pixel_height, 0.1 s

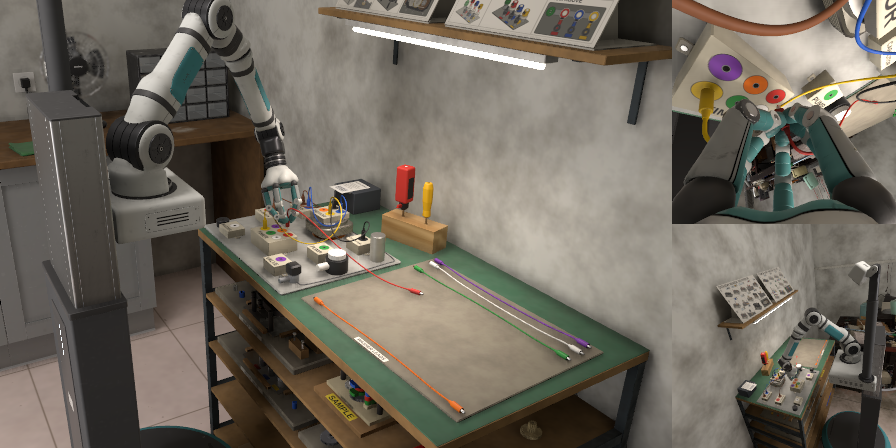R -120 714 1761, 23 87 -43, 37 -49 -79, 5, tips 0 -9 140, 10 -4 146, 9 8 144, -8 8 144, -10 -4 145. Base. Camera 817, 1 38 92, 100 -2 0

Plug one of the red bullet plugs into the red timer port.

R286219098501500500526t500520483i458514454m474468460r526468459l540514457 B500500500
